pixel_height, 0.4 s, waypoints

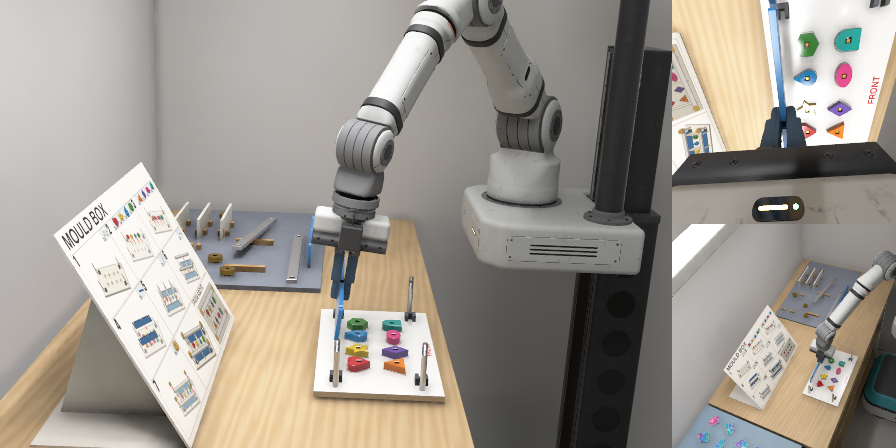R 23 435 1203, -12 99 1, 99 12 -2, 6. Base. Camera 537, 1 27 96, 100 -4 0

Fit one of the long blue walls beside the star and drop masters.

R340313064499500508494 B500500500
